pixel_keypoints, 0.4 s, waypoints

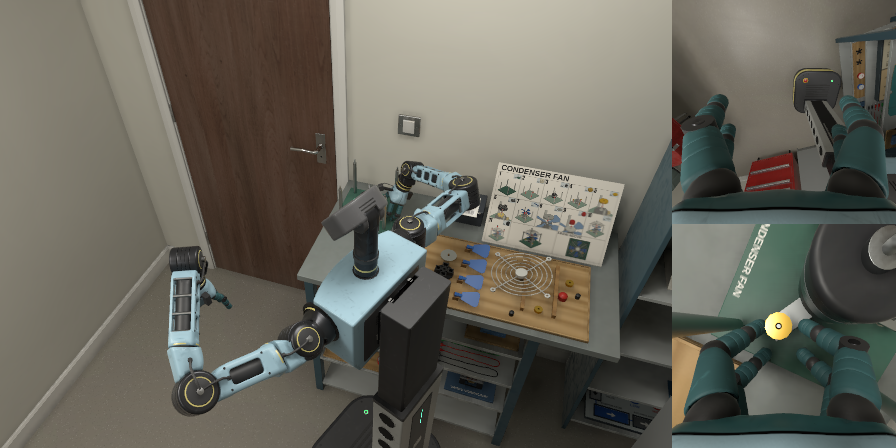R 199 -42 2105, -37 71 60, -11 -68 73, 31, tips 18 -25 131, 19 23 131, -19 22 131, -19 -22 131. L -347 247 1423, 3 73 68, 64 -54 54, 112, tips 19 66 131, 19 -66 131, -19 -66 131, -19 66 131. Base. Camera 1457, -4 -73 -69

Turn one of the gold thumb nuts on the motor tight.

R568447502555486504553476500t500503500i500500500m500500500r500500500 L360594501r500500500 B500500500
